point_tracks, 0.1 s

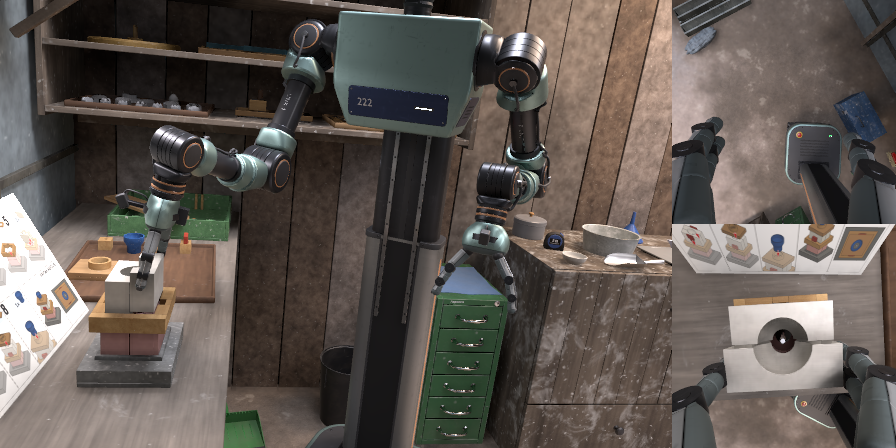R -351 84 1046, -30 92 24, -14 -29 95, 104, tips 0 -61 146, 12 60 147, -12 60 147. L 273 144 1107, -21 98 -2, -91 -19 36, 126, tips 0 75 145, 12 -74 147, -12 -74 147. Base. Camera 1377, 10 -96 -26
0: (161.7, 208.1, 1.018)
1: (140.5, 280.6, 0.988)
2: (152.7, 256.6, 1.105)
3: (0.000, -0.061, 0.146)
4: (0.012, 0.060, 0.147)
5: (-0.012, 0.060, 0.147)
10: (485.5, 236.3, 1.109)
11: (436.9, 287.2, 1.133)
12: (511.1, 304.6, 1.081)
13: (0.000, 0.075, 0.145)
14: (0.012, -0.074, 0.147)
15: (-0.012, -0.074, 0.147)
base: (0.000, 0.000, 0.000)

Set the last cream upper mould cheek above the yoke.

0: (162.1, 210.6, 1.020)
1: (141.7, 281.5, 0.996)
2: (152.4, 260.1, 1.099)
3: (0.000, -0.033, 0.146)
4: (0.012, 0.036, 0.148)
5: (-0.012, 0.036, 0.148)
10: (485.7, 236.3, 1.109)
11: (437.1, 287.3, 1.133)
12: (511.3, 304.6, 1.081)
